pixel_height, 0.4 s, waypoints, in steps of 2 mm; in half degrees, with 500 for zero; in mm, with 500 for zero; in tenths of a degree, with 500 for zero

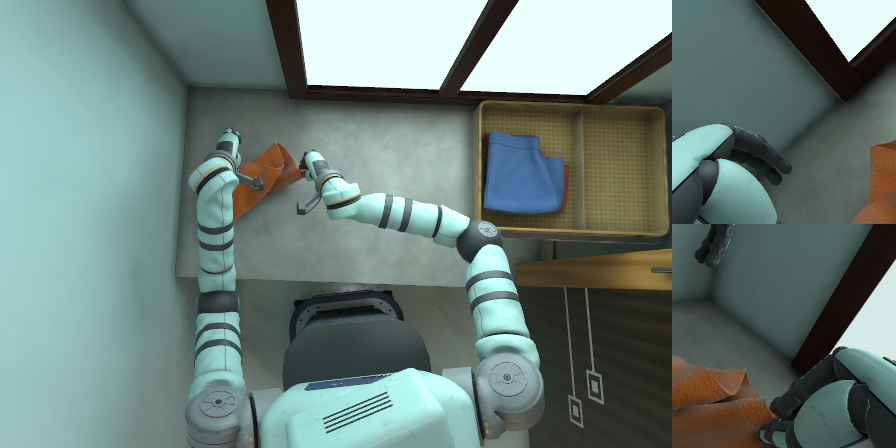R -72 1146 262, -37 93 5, -16 -12 98, 0, tips 13 32 105, 18 41 105, 4 38 105. L -218 1081 280, 0 100 0, 6 0 -100, 51, tips 12 -8 104, 17 -71 105, 4 -71 106. Base. Camera 1989, 0 99 11, 100 0 0

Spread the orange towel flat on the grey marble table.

R319167445511499492500t504535480i497477486m501488493 L236154454500500499499t500500500i500499500m500499500 B500500500
